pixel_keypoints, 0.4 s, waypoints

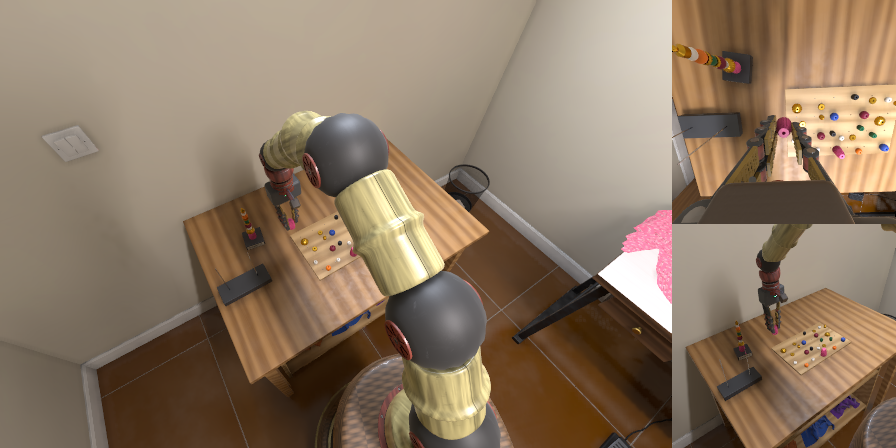R -151 -14 996, 0 58 81, 84 -44 32, 23. Base. Camera 977, 0 -58 -81

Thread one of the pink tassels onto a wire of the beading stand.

R402473371407516384418508383 B500500500
